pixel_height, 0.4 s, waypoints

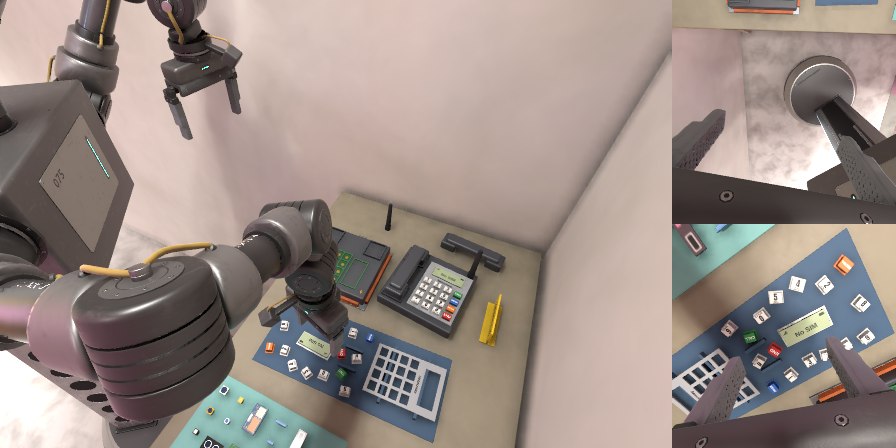R -42 639 340, 0 100 -1, -70 0 71, 80. L -249 360 650, 0 100 0, -62 0 -79, 110. Base. Camera 754, -1 71 70, 100 1 0

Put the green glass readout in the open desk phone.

R313340032500468500500 L211118394 B500500500
